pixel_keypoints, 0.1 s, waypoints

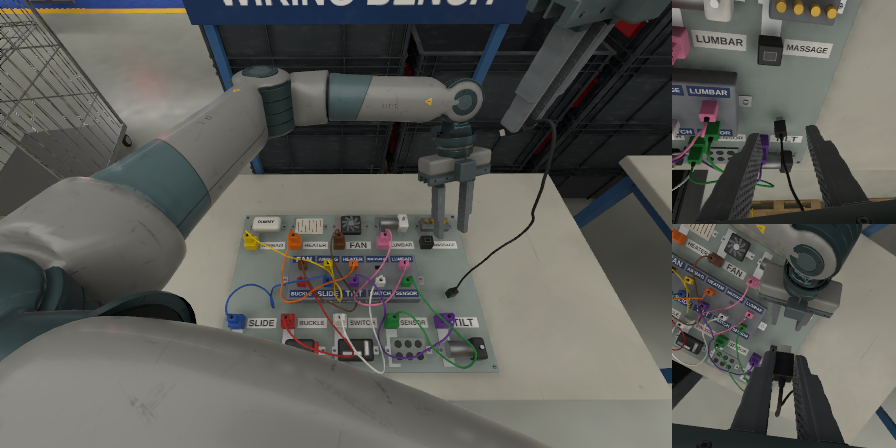R 245 -140 356, 0 54 84, 93 -32 20, 19. L 251 11 596, 14 89 44, 96 -22 14, 46. Base. Head 19 57. Camera 644, 0 -54 -84

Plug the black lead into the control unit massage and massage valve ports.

R758173500679341505691336494 L616450505627521505600532505 B499500500 E498500
